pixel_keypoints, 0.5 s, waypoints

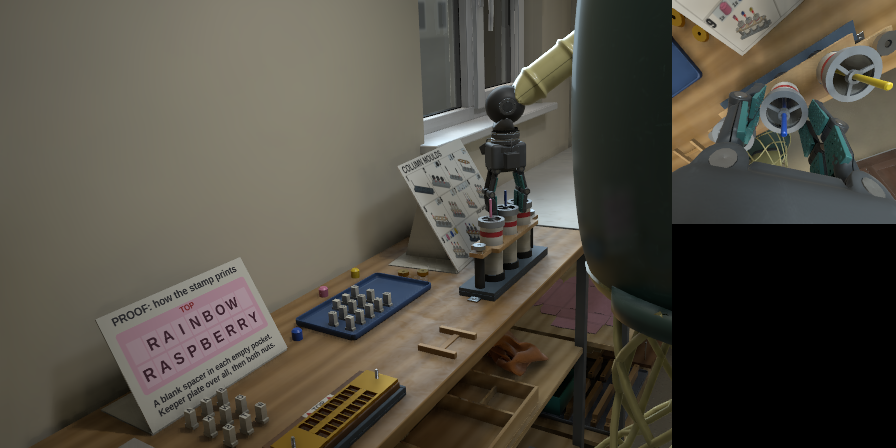R 397 -45 1452, 8 96 27, 99 -10 8, 56. Camera 558, -8 -96 -27

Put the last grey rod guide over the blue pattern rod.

R667399501654477501681473501
